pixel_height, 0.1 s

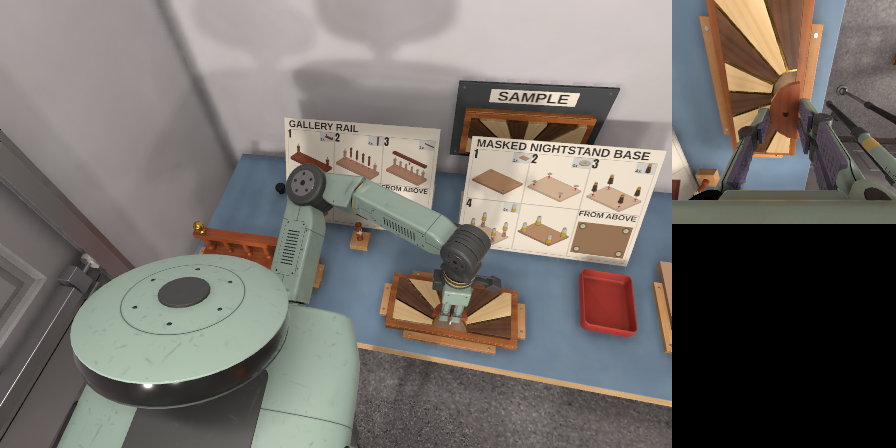R 152 938 425, -2 100 1, -18 0 -98, 37. Base. Camera 1047, -9 81 58, 99 12 0

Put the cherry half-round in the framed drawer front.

R450313076499506499463 B500500500
